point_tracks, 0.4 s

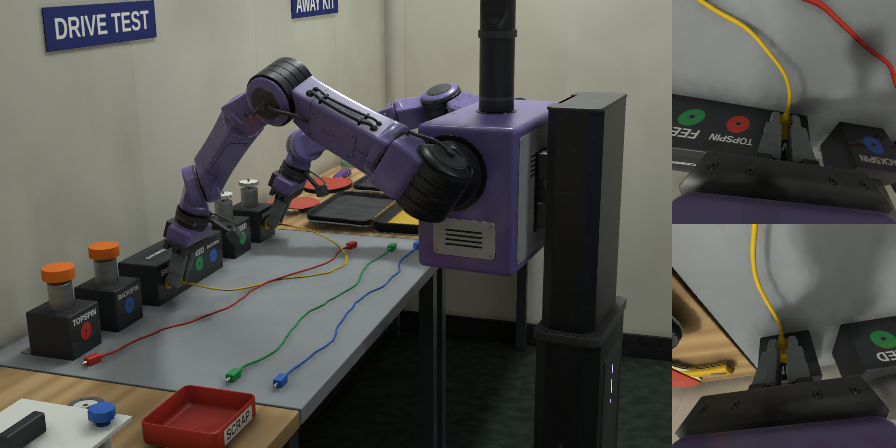R -148 -10 2265, -37 85 39, -35 26 -90, 14. L -315 108 1849, -28 89 36, -36 25 -90, 14. Base. Camera 622, -3 -97 -26
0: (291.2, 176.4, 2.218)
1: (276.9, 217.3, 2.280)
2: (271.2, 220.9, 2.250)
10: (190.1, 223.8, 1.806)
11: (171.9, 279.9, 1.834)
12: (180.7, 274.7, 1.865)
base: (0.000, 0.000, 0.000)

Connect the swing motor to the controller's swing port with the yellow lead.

0: (291.4, 177.5, 2.220)
1: (278.4, 217.1, 2.291)
2: (269.3, 222.8, 2.242)
10: (189.8, 224.5, 1.805)
11: (169.9, 281.6, 1.829)
12: (181.8, 274.5, 1.870)
